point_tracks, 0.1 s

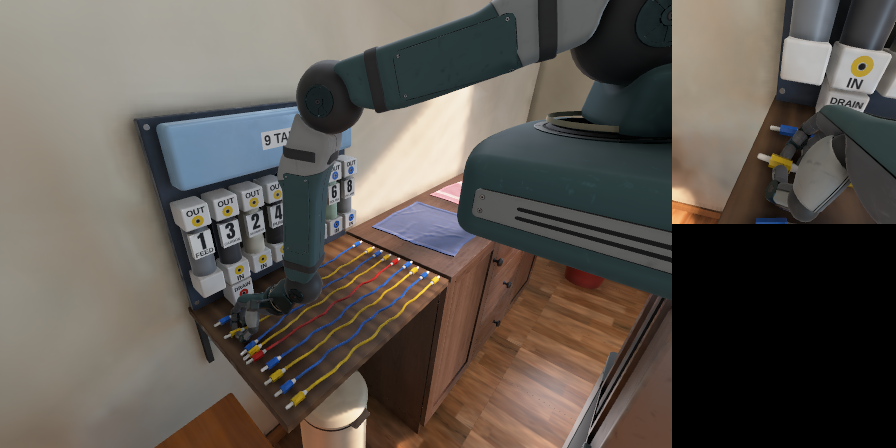R -232 258 725, -45 89 11, -57 -38 73, 2, tips 18 33 106, 18 58 108, 6 43 66. Camera 550, -2 -89 -45
0: (256.5, 289.8, 0.711)
1: (236.4, 337.5, 0.717)
2: (233.2, 331.4, 0.733)
3: (0.018, 0.033, 0.106)
4: (0.018, 0.058, 0.108)
5: (0.006, 0.043, 0.066)

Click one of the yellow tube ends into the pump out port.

0: (263.9, 293.5, 0.718)
1: (234.5, 337.4, 0.716)
2: (232.7, 331.4, 0.732)
3: (0.018, 0.038, 0.104)
4: (0.019, 0.052, 0.105)
5: (0.006, 0.043, 0.064)
